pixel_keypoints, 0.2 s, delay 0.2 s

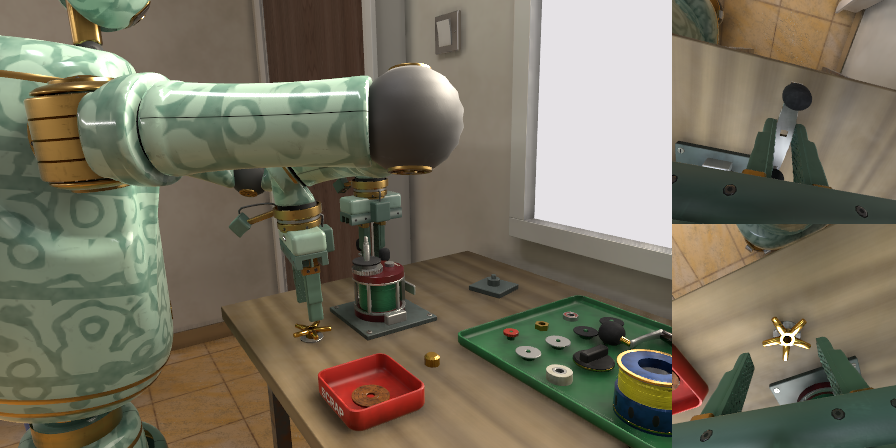R -41 119 744, 10 96 25, -29 -21 93, 66. L 72 63 966, 5 97 23, 89 -15 43, 17. Base. Camera 1146, -6 -97 -23

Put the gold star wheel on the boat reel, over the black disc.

R466518509480648507466616506 L533456500539545496531548504
